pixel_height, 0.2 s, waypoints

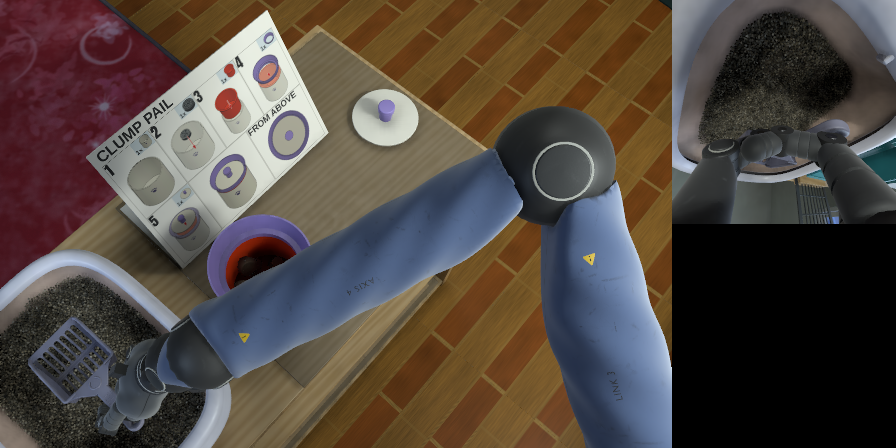R -339 1017 153, -53 85 -1, -10 -8 -99, 0, tips 0 -3 165, 15 -24 120, -15 32 178. Base. Camera 1173, 0 92 40, 100 0 0

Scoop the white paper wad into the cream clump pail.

R102411149511500513500t500506497i500500500m500484495 B500499501
